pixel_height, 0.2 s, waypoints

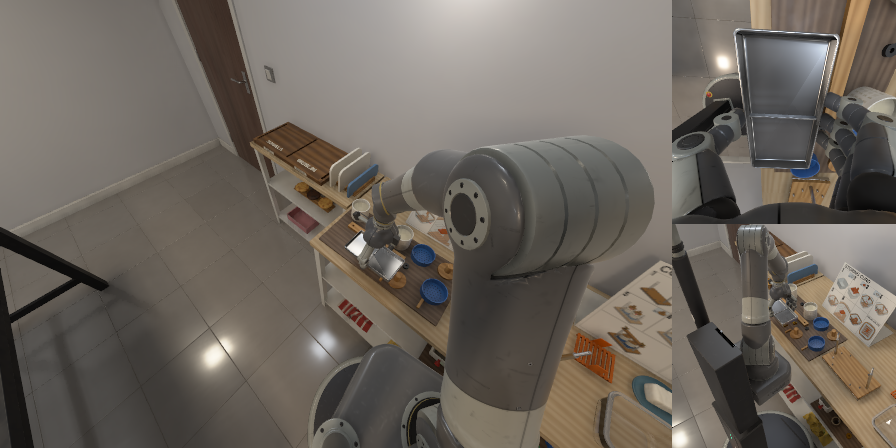R 138 691 410, 0 100 1, 67 -1 74, 98, tips 0 -63 176, 30 58 178, 0 58 178, -30 59 178. Base. Camera 835, 0 79 61, 100 0 0

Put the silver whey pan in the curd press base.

R387258162499501500485t500506500i500496500m500496500r500498500 B500500500
